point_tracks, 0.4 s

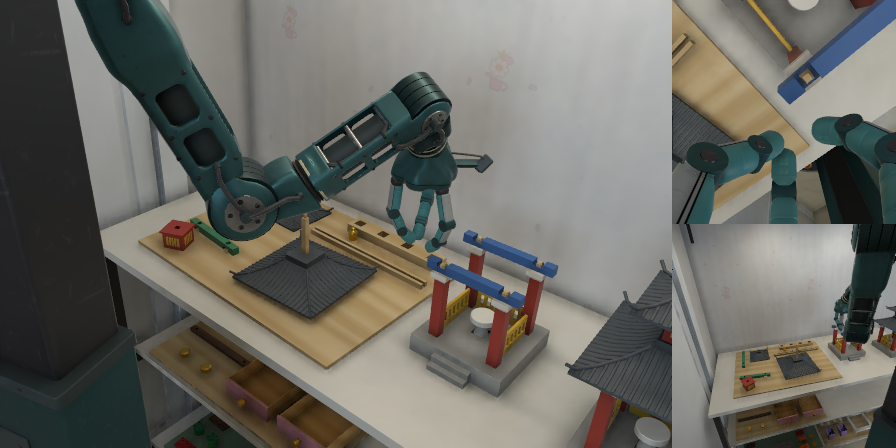R 126 16 1014, -5 88 48, -39 43 -82, 16, tips 0 -9 153, 28 16 152, -7 4 153. Base. Camera 732, 2 -87 -50
0: (424.3, 162.5, 0.956)
1: (418.9, 228.0, 1.029)
2: (412.1, 238.2, 0.999)
3: (0.000, -0.009, 0.153)
4: (0.028, 0.016, 0.152)
5: (-0.007, 0.004, 0.153)
base: (0.000, 0.000, 0.000)

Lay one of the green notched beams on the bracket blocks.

0: (374.3, 144.5, 1.007)
1: (367.4, 207.5, 1.081)
2: (366.1, 217.6, 1.049)
3: (0.000, -0.008, 0.153)
4: (0.029, 0.016, 0.153)
